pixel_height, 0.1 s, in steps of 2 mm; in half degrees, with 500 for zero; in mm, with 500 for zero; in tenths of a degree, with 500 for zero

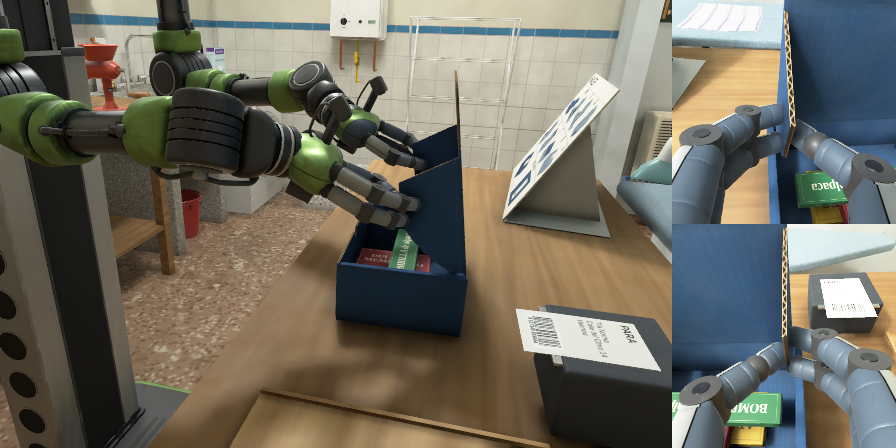R 83 189 535, 91 39 -14, -15 -2 -99, 0, tips 0 -5 144, 12 10 147, -12 10 144. L 137 188 741, 87 39 -31, -35 2 -94, 0, tips 0 8 143, 12 -6 145, -12 -6 144. Base. Camera 1206, 1 37 93, 100 -3 0

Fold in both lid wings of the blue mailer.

R392215500496502483500t500517491i500474486m500494498 L410172501496498484500t500482490i500521489m500508496 B500500500
